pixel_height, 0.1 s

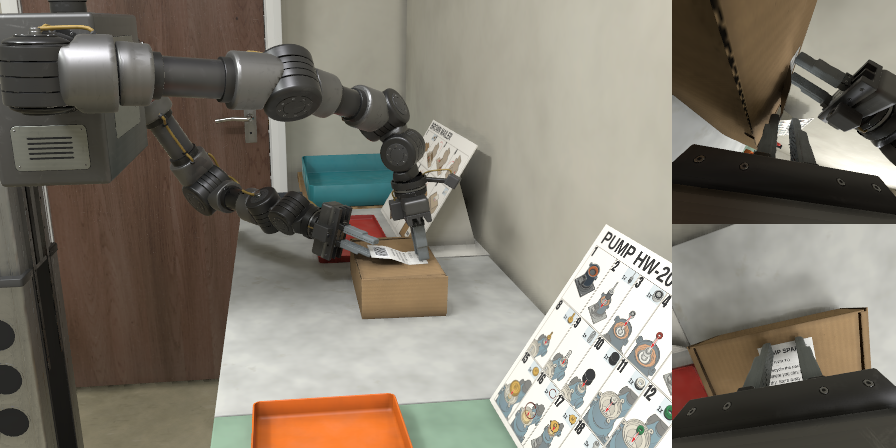R 164 441 1293, 19 98 1, 7 0 -100, 32. L 61 430 1288, 79 18 -59, 23 -97 2, 16. Base. Camera 536, 0 28 96, 100 2 0

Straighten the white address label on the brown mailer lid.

R420251091500500500501 L366244107500500500500 B500500500
